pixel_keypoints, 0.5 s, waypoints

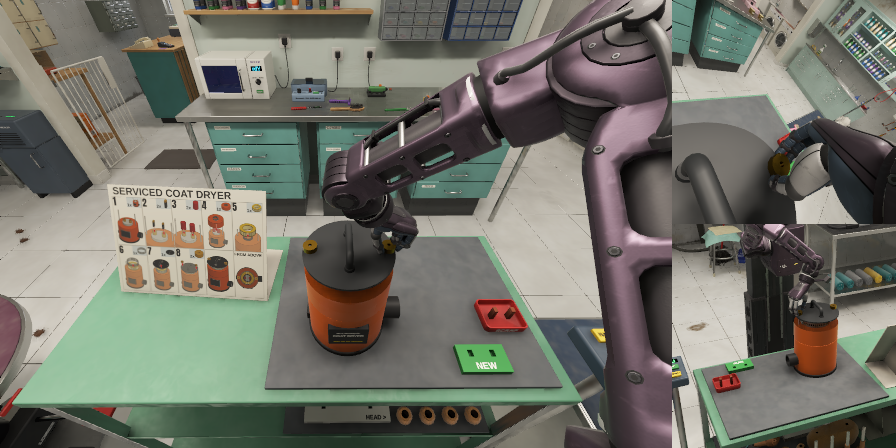R 100 42 512, 0 75 66, 92 -26 30, 21, tips 11 23 104, 20 57 106, 4 56 105, -8 34 48, -18 34 43. Base. Camera 652, 0 -75 -66

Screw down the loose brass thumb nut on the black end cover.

R560454499548546473554517525t502492500i500506500m501507500r499500505l500498504 B500500500
